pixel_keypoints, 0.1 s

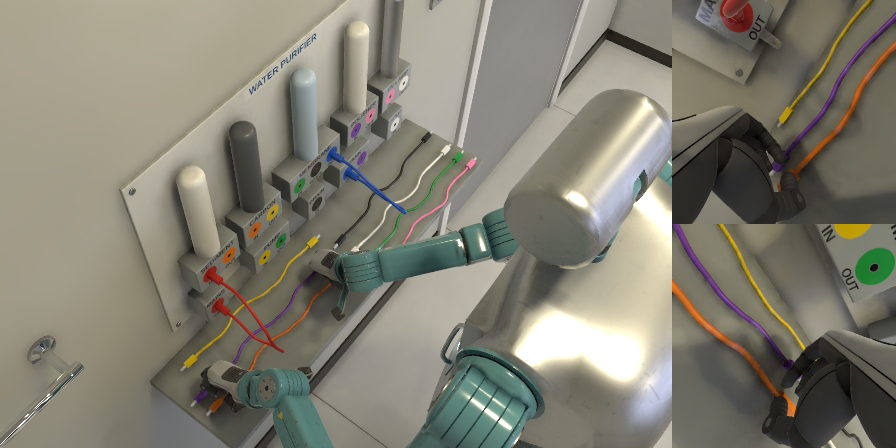R -4 119 1598, 18 41 89, -74 -55 40, 6, tips 18 32 106, 18 62 108, 6 44 74. L -219 330 1435, -29 64 71, 78 59 -21, 5, tips 18 -32 106, 18 -62 108, 6 -44 74. Base. Camera 2273, 0 -58 -81

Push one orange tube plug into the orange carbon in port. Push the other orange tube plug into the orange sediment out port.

R486555505503593504492579505t500500500i501500499m500500500 L395713510389767508381757508t500500501i500500500m500500500 B500500500
